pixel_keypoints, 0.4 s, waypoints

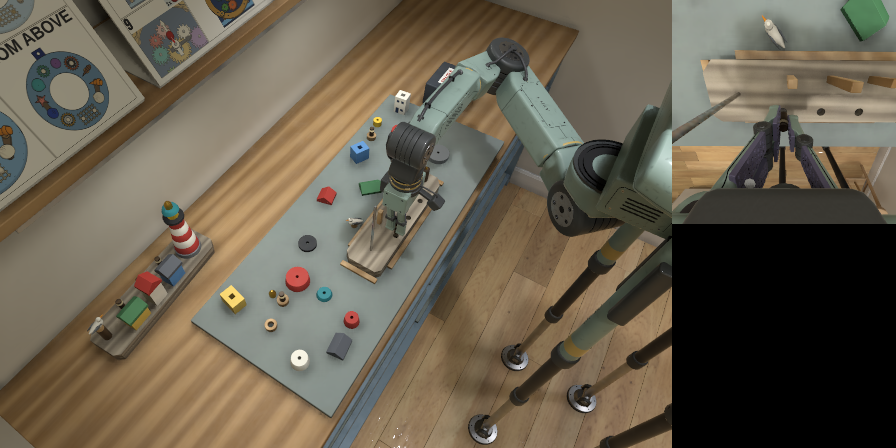R 139 -2 1081, 1 57 82, 54 -69 47, 9. Base. Camera 977, -1 -57 -82

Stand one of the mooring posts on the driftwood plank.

R566450505559504506563494502 B500500500
